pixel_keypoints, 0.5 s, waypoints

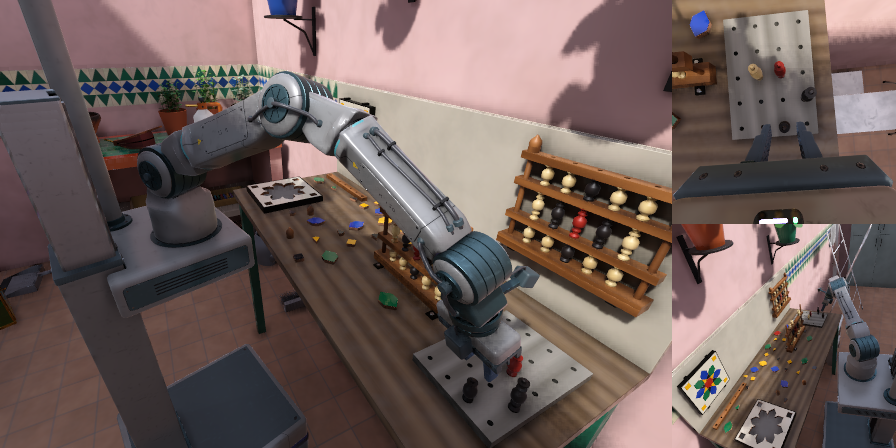R 229 220 544, 29 75 59, 46 43 -77, 35. Base. Camera 564, 1 -88 -48

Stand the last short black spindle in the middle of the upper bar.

R627688573620726560645765564 B500500500
